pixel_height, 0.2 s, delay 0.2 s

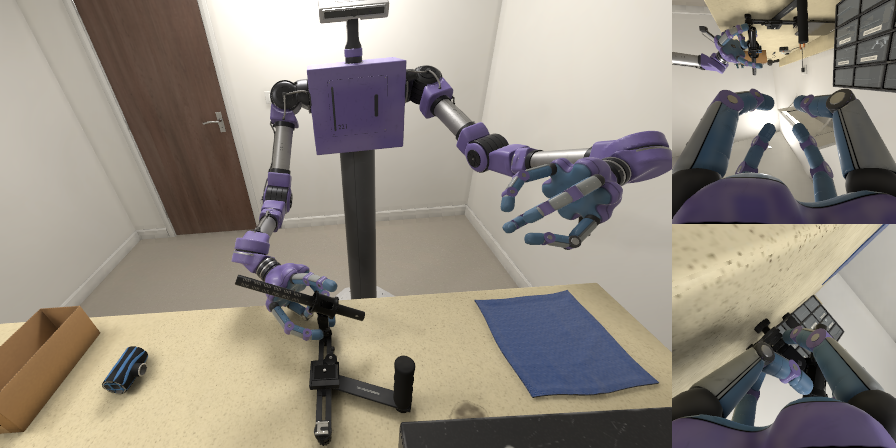R -69 554 459, 71 35 -61, 26 -94 -23, 87, tips 0 34 122, 11 0 179, 0 140 161, -29 0 179. L 312 310 461, -91 24 -33, 41 61 -67, 46, tips 0 33 179, 33 0 179, 0 -33 179, -33 0 179. Camera 600, -4 53 85, 100 8 0

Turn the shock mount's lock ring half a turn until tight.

R326323045500535500499t500501500i488499493m500500499r514499494 L521220290500500500501t500500500i500500500m500500500r500500500
